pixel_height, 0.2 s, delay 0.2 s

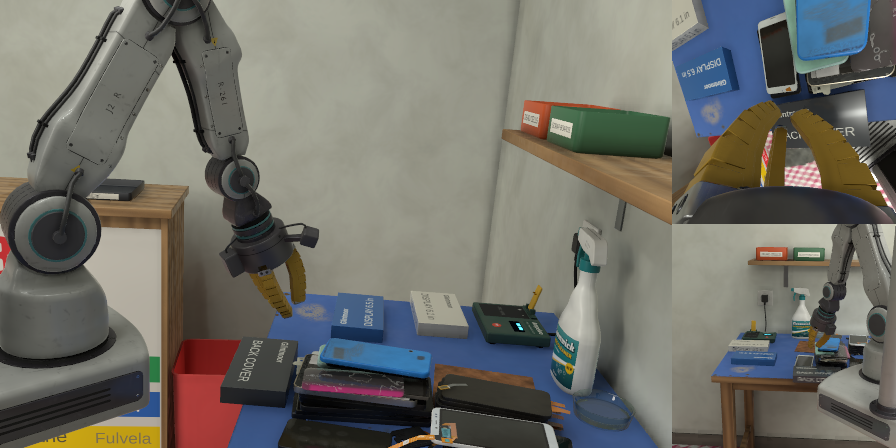R -52 385 976, 37 90 24, 1 25 -97, 15. Camera 508, 2 24 97, 100 -7 0

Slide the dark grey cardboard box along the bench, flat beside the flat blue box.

R278342055494500511498
